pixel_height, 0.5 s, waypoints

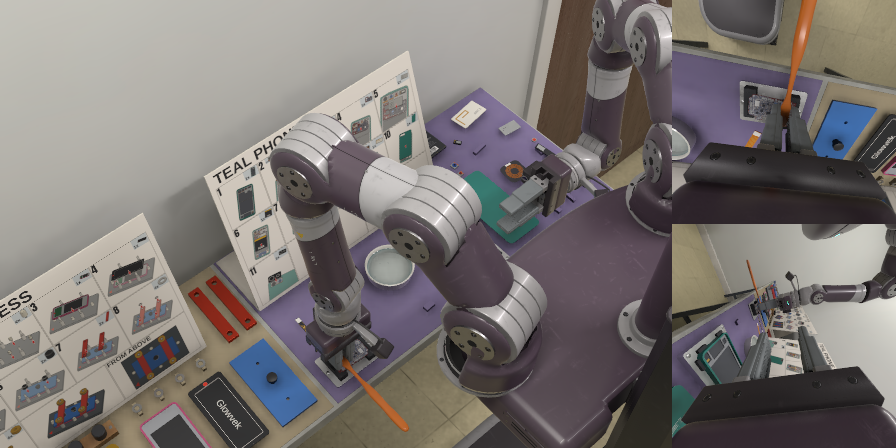R 238 1266 929, -77 1 -64, -1 -100 0, 40. L -49 1364 723, -1 100 1, -77 0 -63, 12. Base. Camera 1401, -3 81 59, 100 4 0

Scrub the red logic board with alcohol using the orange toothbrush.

R507215134 L341361034500500500488 B500500500
